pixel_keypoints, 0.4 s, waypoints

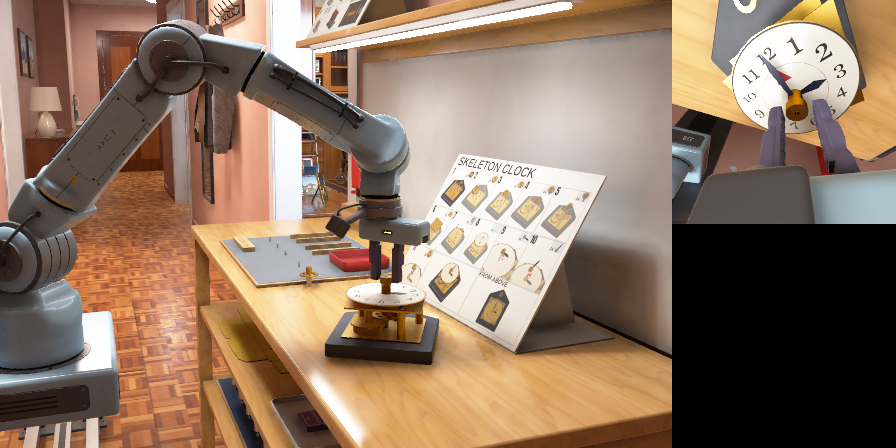R 68 75 1078, 0 98 19, 84 10 -54, 26. Base. Camera 387, 0 -98 -19

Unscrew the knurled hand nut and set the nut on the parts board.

R549456505545563514550574496
